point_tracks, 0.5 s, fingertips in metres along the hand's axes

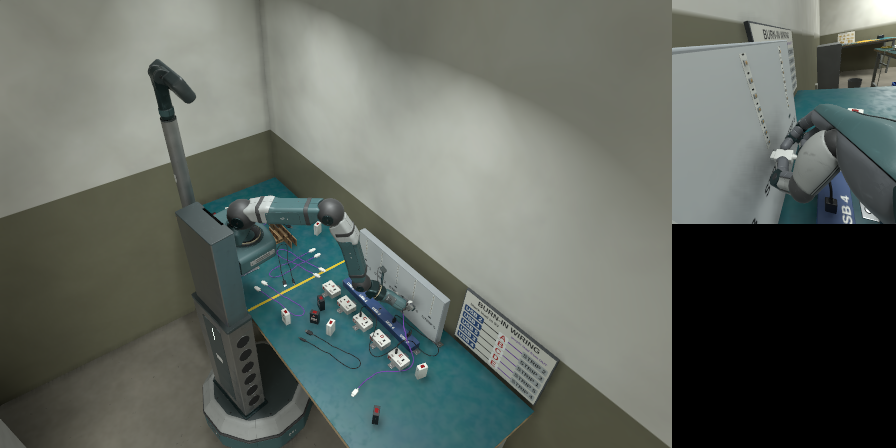R 303 325 1942, 64 23 73, 55 52 -65, 4, tips 15 33 106, 18 59 110, 6 45 63. Base. Camera 1617, 1 -76 -65
0: (392.8, 299.1, 1.854)
1: (407.1, 300.6, 1.949)
2: (410.9, 304.2, 1.934)
3 thumb: (0.015, 0.033, 0.106)
4 index: (0.018, 0.059, 0.110)
5 middle: (0.006, 0.045, 0.063)
base: (0.000, 0.000, 0.000)

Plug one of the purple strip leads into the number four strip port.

0: (394.4, 298.2, 1.858)
1: (408.7, 299.8, 1.953)
2: (412.0, 302.9, 1.940)
3 thumb: (0.021, 0.059, 0.090)
4 index: (0.024, 0.034, 0.089)
base: (0.000, 0.000, -0.001)
